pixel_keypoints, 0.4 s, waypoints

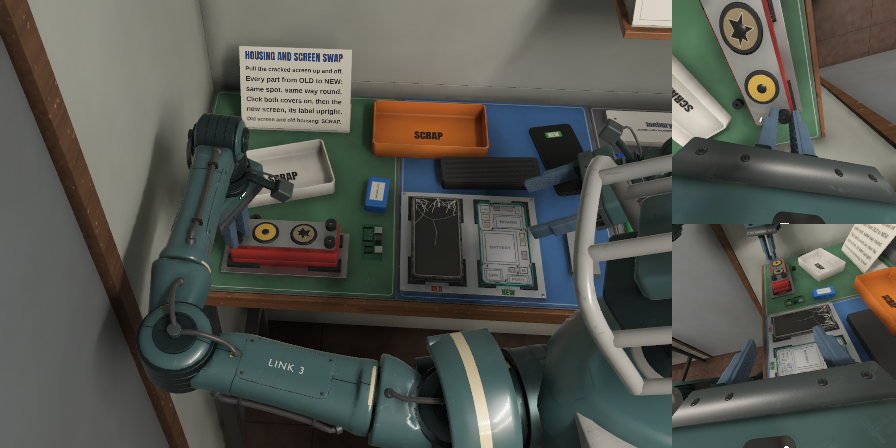R 292 -25 1132, -86 28 43, 6 -77 63, 78. L -154 16 1201, 0 63 78, -52 67 -54, 17. Base. Camera 1010, 0 -63 -77

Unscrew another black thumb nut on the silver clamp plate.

R782437501702513500695437500 L392435500402523502398504498 B500500500
